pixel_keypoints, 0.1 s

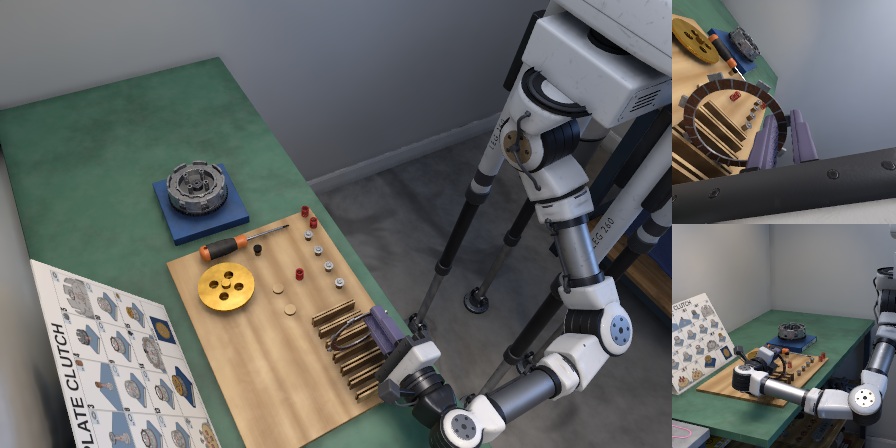R 67 160 886, -50 -70 52, 40 -71 -58, 16. Base. Camera 933, 7 -62 -78

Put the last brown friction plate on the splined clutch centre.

R573701478530620481535609491 B500500500
